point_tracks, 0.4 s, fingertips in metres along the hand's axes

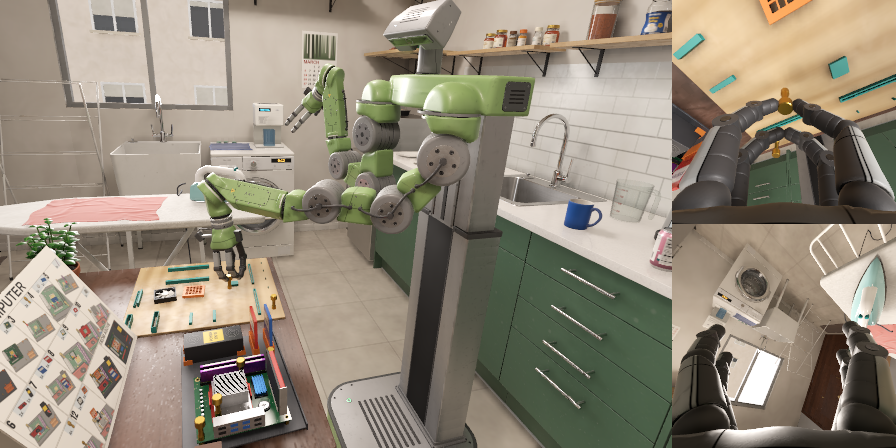R -134 -423 1602, -47 35 81, -56 60 -58, 126, tips 18 -74 147, 18 74 147, -18 74 147, -18 -74 147. L -294 146 1156, 12 94 31, 22 -33 92, 13, tips 19 16 147, 18 -13 147, -18 -6 144, -18 7 144. Base. Camera 1381, 4 -94 -34
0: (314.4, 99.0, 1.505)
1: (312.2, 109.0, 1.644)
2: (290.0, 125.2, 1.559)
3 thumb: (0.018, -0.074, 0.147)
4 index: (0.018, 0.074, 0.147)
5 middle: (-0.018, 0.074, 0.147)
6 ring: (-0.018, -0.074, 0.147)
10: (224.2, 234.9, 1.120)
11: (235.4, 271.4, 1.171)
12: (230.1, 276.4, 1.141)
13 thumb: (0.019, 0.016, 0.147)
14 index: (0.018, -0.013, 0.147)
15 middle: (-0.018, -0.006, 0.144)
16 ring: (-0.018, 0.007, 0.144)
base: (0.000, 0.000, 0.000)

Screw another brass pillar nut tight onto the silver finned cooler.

0: (314.5, 99.0, 1.504)
1: (312.2, 109.0, 1.644)
2: (290.1, 125.2, 1.559)
10: (217.9, 226.4, 1.029)
11: (229.2, 266.8, 1.078)
12: (226.9, 270.2, 1.059)
13 thumb: (0.019, 0.004, 0.142)
14 index: (0.018, 0.003, 0.140)
15 middle: (-0.018, 0.002, 0.140)
16 ring: (-0.018, -0.001, 0.141)
